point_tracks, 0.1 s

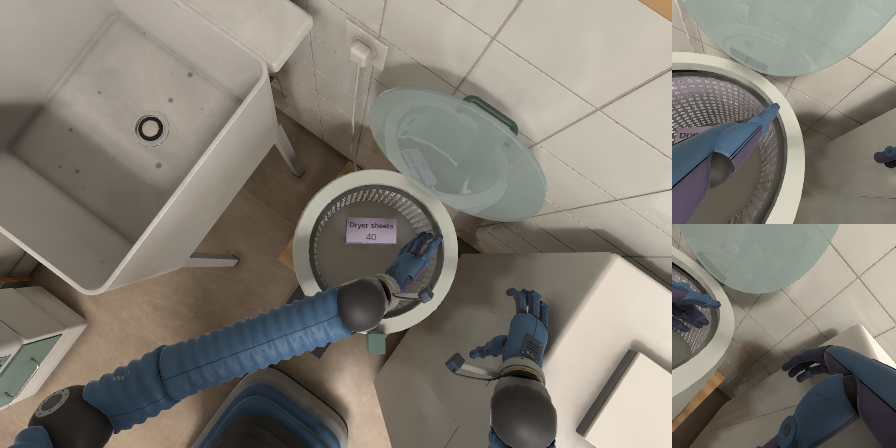R 304 193 779, 0 8 100, 59 -81 6, 116, tips 15 -27 139, 23 111 142, 6 111 142, -11 111 137. L 212 132 828, 76 40 51, -3 81 -59, 30, tips 62 -120 84, 22 -158 114, 4 -172 118, -18 -162 112. Camera 1523, 0 -8 -100
0: (522.2, 336.4, 0.659)
1: (473.5, 353.3, 0.774)
2: (513.6, 294.8, 0.783)
3: (0.015, -0.027, 0.139)
4: (0.023, 0.111, 0.142)
5: (0.006, 0.111, 0.142)
6: (-0.011, 0.111, 0.137)
10: (399.1, 267.5, 0.767)
11: (440.8, 299.1, 0.813)
12: (437.9, 277.0, 0.843)
13: (0.062, -0.120, 0.084)
14: (0.022, -0.158, 0.114)
15: (0.004, -0.172, 0.118)
16: (-0.018, -0.162, 0.112)

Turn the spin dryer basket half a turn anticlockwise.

0: (522.1, 336.4, 0.659)
1: (473.4, 353.3, 0.775)
2: (513.5, 294.8, 0.783)
10: (400.3, 258.2, 0.769)
11: (442.0, 288.8, 0.817)
12: (438.7, 267.2, 0.846)
14: (0.035, -0.157, 0.114)
16: (-0.018, -0.162, 0.113)
